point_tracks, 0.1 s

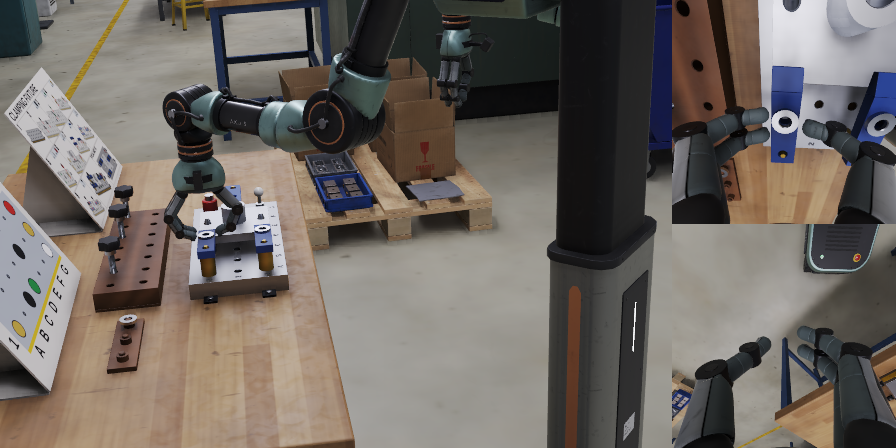R 259 -270 2065, 6 93 36, -54 34 -77, 28, tips 0 -23 145, 12 22 146, -12 22 146. L -230 22 1716, 6 93 37, 99 -9 8, 32, tips 0 27 130, 12 -22 131, -12 -22 131. Base. Camera 692, -6 -93 -37
0: (455.9, 39.7, 2.022)
1: (462.0, 93.3, 2.084)
2: (451.9, 98.7, 2.047)
3: (0.000, -0.023, 0.145)
4: (0.012, 0.022, 0.146)
5: (-0.012, 0.022, 0.146)
10: (197.1, 171.3, 1.671)
11: (219.3, 234.2, 1.718)
12: (189.7, 237.0, 1.713)
13: (0.000, 0.027, 0.130)
14: (0.012, -0.022, 0.131)
15: (-0.012, -0.022, 0.131)
base: (0.000, 0.000, 0.000)

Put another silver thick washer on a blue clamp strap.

0: (456.1, 39.7, 2.022)
1: (462.2, 93.3, 2.084)
2: (452.1, 98.7, 2.047)
5: (-0.012, 0.023, 0.146)
10: (190.1, 165.0, 1.641)
11: (215.0, 229.1, 1.687)
12: (180.5, 232.3, 1.683)
13: (0.000, 0.029, 0.130)
14: (0.012, -0.028, 0.131)
15: (-0.012, -0.027, 0.131)
